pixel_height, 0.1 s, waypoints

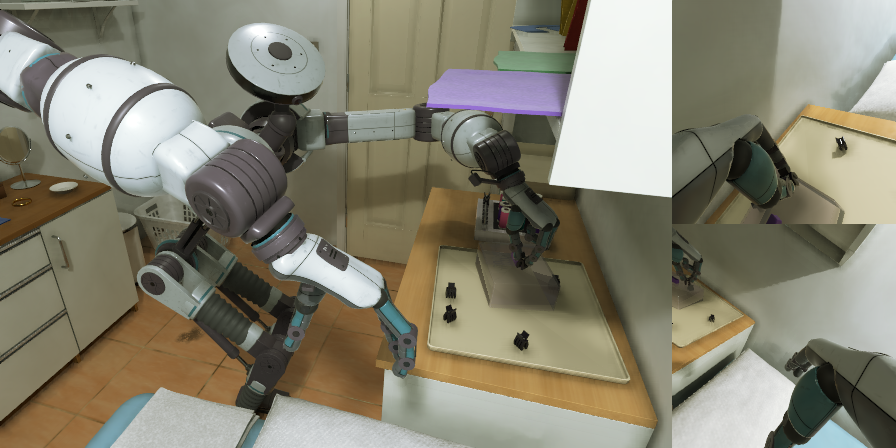R 12 411 455, 0 100 0, 98 0 -20, 119, tips 21 -14 152, 30 130 154, 6 130 155. L 445 553 919, 1 100 -2, -74 2 67, 0, tips 21 -41 153, 25 -69 155, 9 -54 79. Base. Camera 701, 0 45 89, 100 0 0

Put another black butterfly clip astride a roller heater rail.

R344346290500500500500 L522245153500495500500t501489497i501511497m500498500 B500500500
